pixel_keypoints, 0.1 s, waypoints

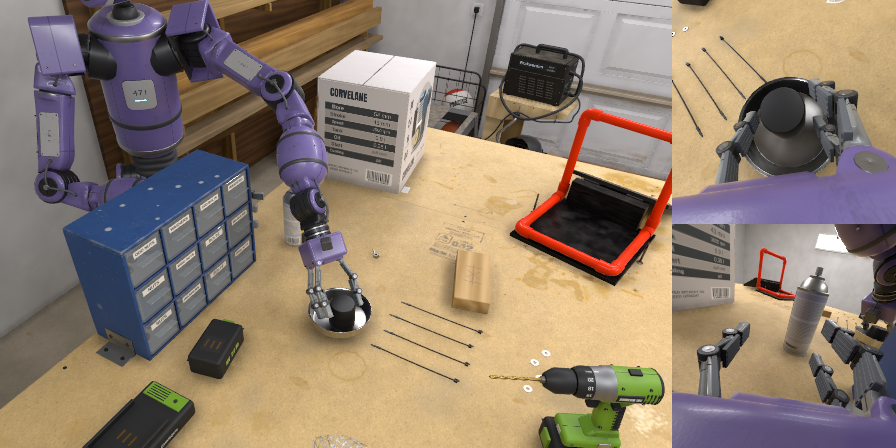R -231 -53 1486, 100 6 0, -3 57 -82, 96. L 11 188 1196, 32 94 -10, -88 25 -40, 78. Camera 895, 3 -82 -57

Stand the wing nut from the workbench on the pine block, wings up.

R379468500 L488545500486627501521609499
